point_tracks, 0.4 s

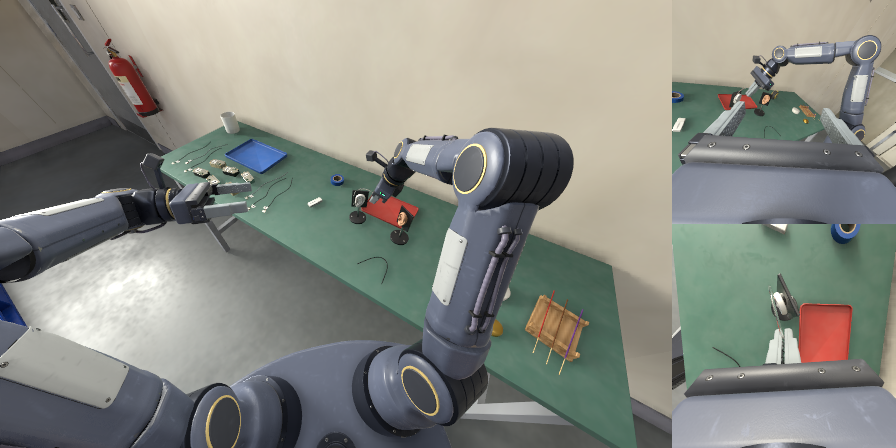R 130 -85 760, -27 40 88, 46 -75 48, 2. L -202 -61 489, 97 -14 21, 25 46 -85, 110. Camera 675, 0 -64 -77
0: (390.7, 177.6, 0.655)
1: (372.2, 200.2, 0.755)
2: (374.6, 195.7, 0.765)
10: (181.5, 202.1, 0.463)
11: (239.4, 207.3, 0.434)
12: (245.1, 185.6, 0.544)

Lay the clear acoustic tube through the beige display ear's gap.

0: (394.1, 190.6, 0.617)
1: (377.0, 211.3, 0.722)
2: (380.7, 207.4, 0.730)
10: (181.4, 202.2, 0.463)
11: (239.4, 207.4, 0.433)
12: (245.1, 185.7, 0.543)
